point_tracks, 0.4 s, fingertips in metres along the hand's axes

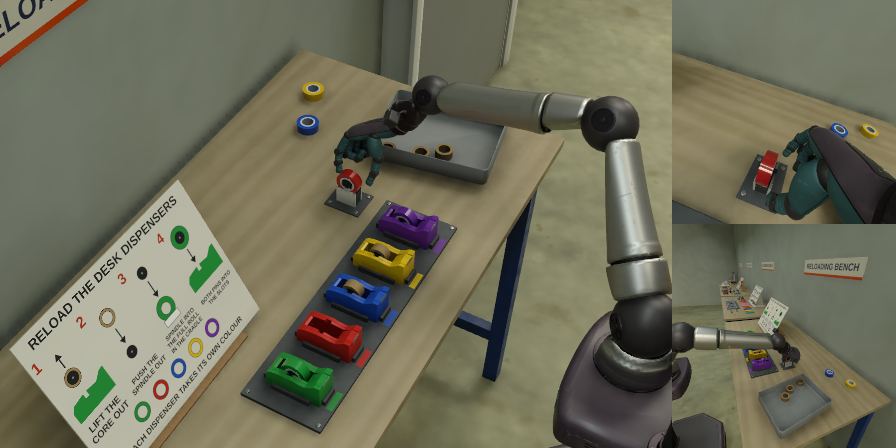R 38 -104 2030, -21 88 42, -85 -38 37, 37, tips 15 11 124, 15 82 125, 7 44 74, -10 40 66, -21 39 59. Base. Camera 1440, 0 -70 -72
0: (366.5, 117.7, 1.979)
1: (365.5, 177.1, 2.019)
2: (341.8, 167.2, 2.040)
3 thumb: (0.015, 0.011, 0.124)
4 index: (0.015, 0.082, 0.125)
5 middle: (0.007, 0.044, 0.074)
6 ring: (-0.010, 0.040, 0.066)
7 little: (-0.021, 0.039, 0.059)
base: (0.000, 0.000, 0.000)

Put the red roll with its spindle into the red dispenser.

0: (360.3, 119.9, 1.956)
1: (365.4, 175.6, 2.017)
2: (341.3, 165.8, 2.037)
4 index: (0.014, 0.082, 0.125)
5 middle: (0.007, 0.044, 0.075)
